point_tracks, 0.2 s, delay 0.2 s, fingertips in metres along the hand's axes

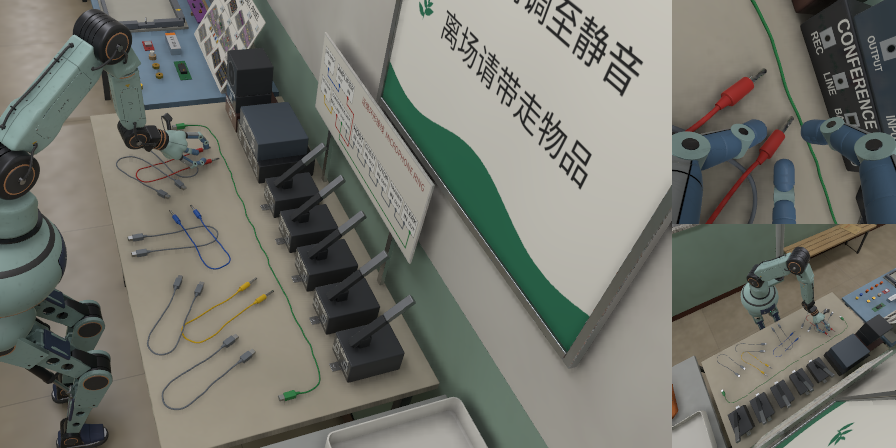R -417 -219 2073, 58 15 80, 79 14 -60, 32, tips 0 -24 147, 21 12 147, -21 12 147. Base. Camera 1358, 13 -72 -69
0: (169.3, 142.3, 1.976)
1: (193.9, 151.2, 2.088)
2: (205.3, 152.4, 2.057)
3 thumb: (0.000, -0.024, 0.147)
4 index: (0.021, 0.012, 0.147)
5 middle: (-0.021, 0.012, 0.147)
base: (0.000, 0.000, 0.000)

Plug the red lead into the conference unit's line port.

0: (174.2, 146.2, 1.993)
1: (199.1, 154.8, 2.102)
2: (208.9, 155.9, 2.076)
3 thumb: (0.000, -0.019, 0.146)
4 index: (0.016, 0.009, 0.145)
5 middle: (-0.016, 0.009, 0.145)
